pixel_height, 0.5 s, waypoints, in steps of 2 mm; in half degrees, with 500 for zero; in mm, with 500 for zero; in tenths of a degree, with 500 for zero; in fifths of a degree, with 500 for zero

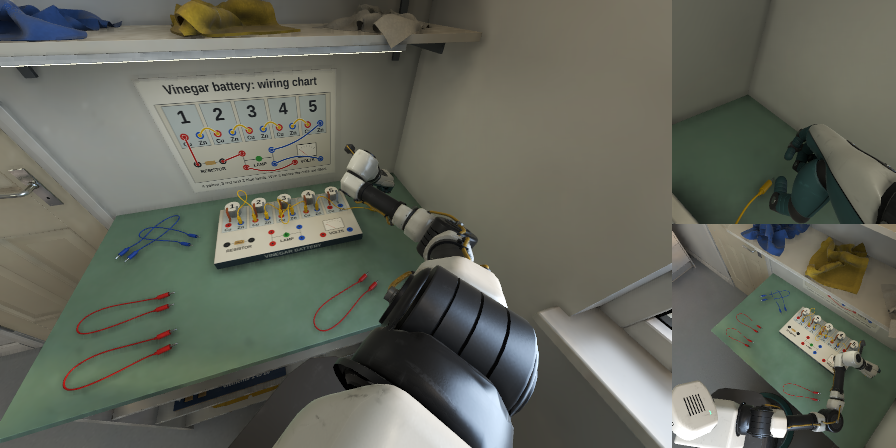R 157 525 686, -5 97 23, 87 -8 49, 14, tips 17 27 107, 18 67 108, 6 44 74, -10 40 66, -21 39 60. Base. Head -50 45. Camera 1483, 1 72 70, 100 -1 0

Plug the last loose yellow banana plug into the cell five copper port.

R375192471477433468499t500500500i500500500m500500500r500500500l500500500 B500500500
